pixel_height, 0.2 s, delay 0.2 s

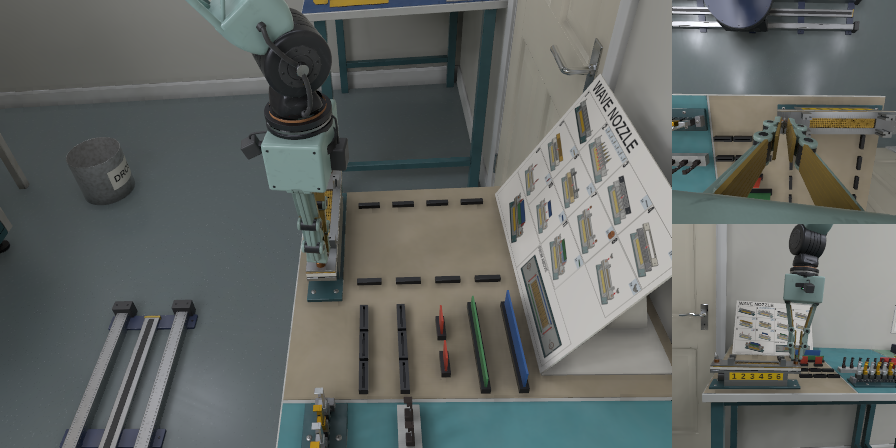R -86 644 656, -1 100 1, 17 -1 99, 11. Camera 766, -6 67 74, 100 9 0

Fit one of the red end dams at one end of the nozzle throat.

R316241130500501500507
